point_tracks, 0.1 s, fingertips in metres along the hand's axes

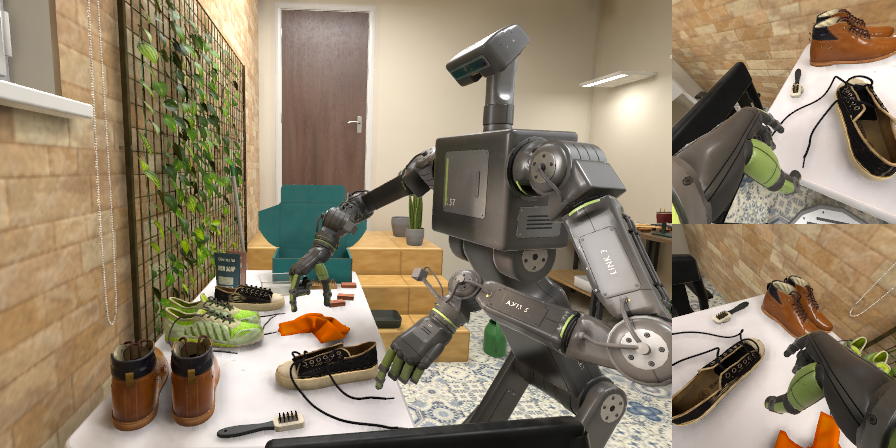R -61 192 1001, 11 99 -10, -88 5 -48, 48, tips 15 4 124, 15 90 126, 7 43 74, -10 40 66, -21 39 59. L 116 298 817, -28 88 39, 74 -7 67, 45, tips 15 -7 121, 15 -90 125, 6 -43 74, -10 -40 66, -21 -39 60. Base. Camera 467, 2 -99 -13
0: (304.6, 253.0, 1.013)
1: (322.3, 300.7, 1.017)
2: (296.8, 304.6, 0.985)
3 thumb: (0.015, 0.004, 0.124)
4 index: (0.015, 0.090, 0.126)
5 middle: (0.007, 0.043, 0.074)
6 ring: (-0.010, 0.040, 0.066)
7 little: (-0.021, 0.039, 0.059)
10: (415.7, 327.5, 0.770)
11: (404.2, 369.9, 0.839)
12: (383.1, 380.3, 0.795)
13 thumb: (0.015, -0.007, 0.121)
14 index: (0.015, -0.090, 0.125)
15 middle: (0.006, -0.043, 0.074)
16 ring: (-0.010, -0.040, 0.066)
17 little: (-0.021, -0.039, 0.060)
base: (0.000, 0.000, 0.000)

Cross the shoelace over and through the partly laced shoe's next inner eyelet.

0: (304.3, 253.2, 1.013)
1: (319.1, 301.4, 1.013)
2: (299.4, 304.5, 0.988)
3 thumb: (0.015, 0.017, 0.124)
4 index: (0.015, 0.080, 0.126)
7 little: (-0.022, 0.039, 0.059)
10: (404.2, 334.6, 0.746)
11: (403.1, 378.6, 0.811)
12: (379.1, 382.0, 0.797)
13 thumb: (0.016, -0.018, 0.107)
14 index: (0.016, -0.079, 0.109)
